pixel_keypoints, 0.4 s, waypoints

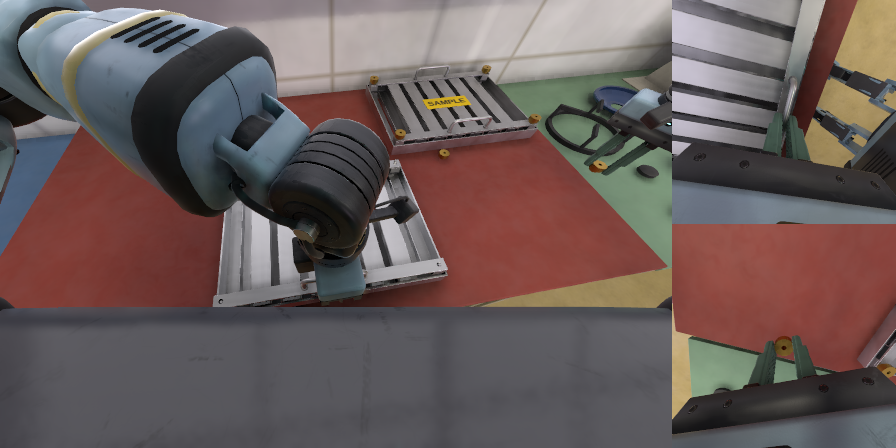R 542 -123 456, 0 49 87, -64 -67 38, 24. L -3 80 343, 0 52 86, 17 84 -51, 7. Base. Head 0 60. Camera 420, 0 -50 -87

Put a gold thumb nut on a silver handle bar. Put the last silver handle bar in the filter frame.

R841326499773417503753402496 L496532534497589531495570519 B500500500 E500500
